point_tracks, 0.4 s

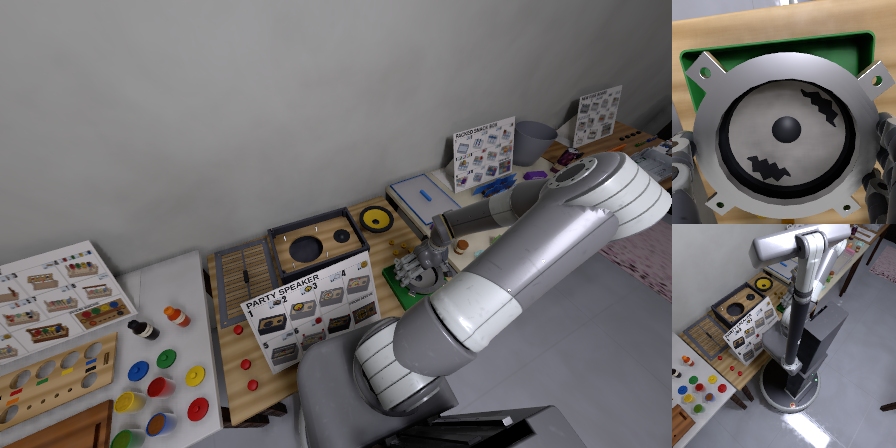R 335 186 946, -2 65 76, -97 18 -18, 152, tips 0 -95 174, 30 93 176, 0 100 172, -30 93 176. Base. Camera 940, 0 -64 -77
0: (430.3, 253.6, 0.855)
1: (440.2, 265.8, 0.961)
2: (400.3, 275.4, 0.931)
3: (0.000, -0.095, 0.174)
4: (0.030, 0.093, 0.176)
5: (0.000, 0.100, 0.172)
6: (-0.030, 0.093, 0.176)
base: (0.000, 0.000, 0.000)

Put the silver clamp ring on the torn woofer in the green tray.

0: (429.8, 254.4, 0.857)
1: (439.8, 266.4, 0.964)
2: (400.0, 276.0, 0.934)
3: (0.000, -0.082, 0.179)
4: (0.030, 0.085, 0.179)
5: (0.000, 0.094, 0.174)
6: (-0.030, 0.086, 0.179)
